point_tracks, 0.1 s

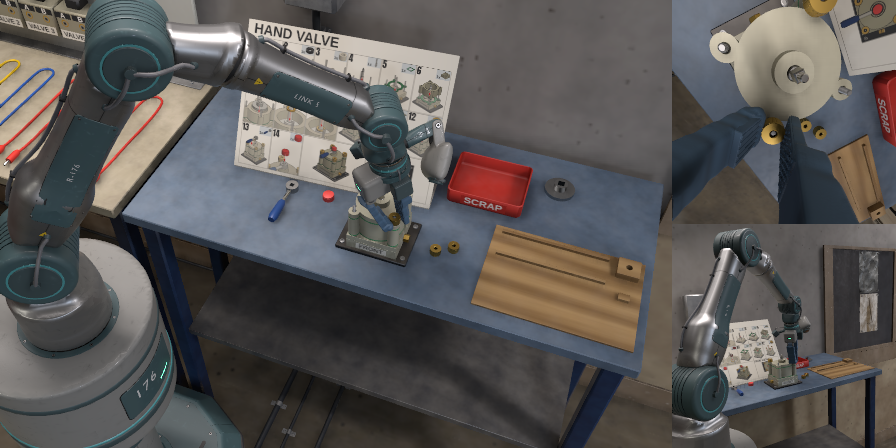R 113 -15 1281, 19 58 79, 88 -47 13, 20. Base. Camera 1055, -1 -67 -75
0: (389.8, 171.6, 1.186)
1: (388.9, 219.8, 1.278)
2: (408.2, 209.5, 1.283)
base: (0.000, 0.000, 0.000)

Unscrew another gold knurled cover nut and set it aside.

0: (390.4, 172.4, 1.188)
1: (394.1, 217.7, 1.282)
2: (403.6, 212.2, 1.285)
